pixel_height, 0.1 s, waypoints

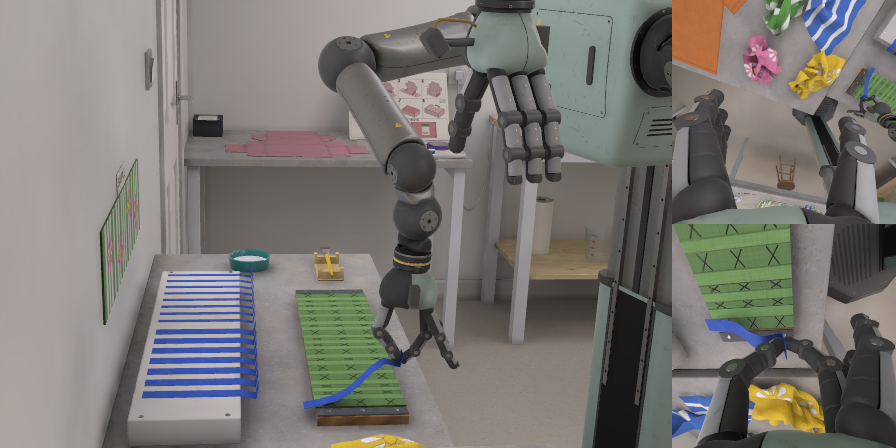R 124 615 1407, -6 100 -1, 99 6 10, 0, tips 0 -7 143, 23 80 144, 0 6 146, -23 84 143. L 172 193 971, 0 100 0, -40 0 92, 126, tips 0 76 145, 23 -74 147, 0 -74 147, -23 -74 147. Base. Camera 720, 1 27 96, 100 -3 0

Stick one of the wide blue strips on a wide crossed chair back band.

R412384047500500493500t500509495i500501500m500481490r500505496 L492151527500500500500 B500500500
